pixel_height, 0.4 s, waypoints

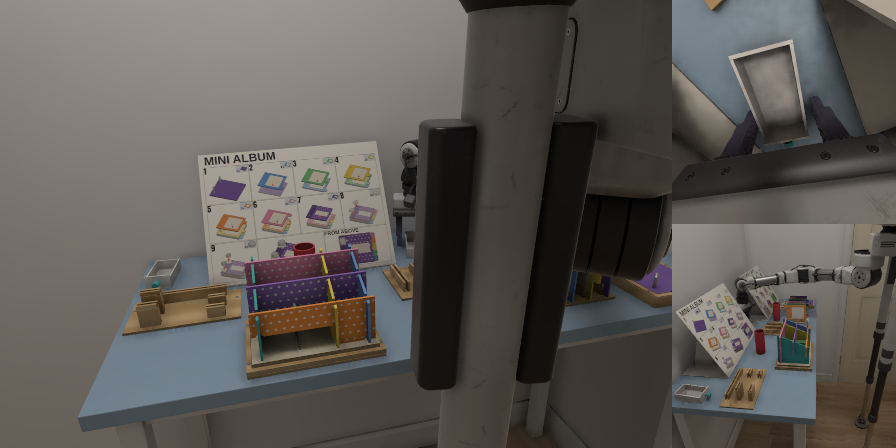R 180 427 1011, -1 100 1, -99 -1 11, 65. Base. Camera 443, -2 34 94, 100 5 0

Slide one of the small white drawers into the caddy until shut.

R414240016500500500496 B500500500
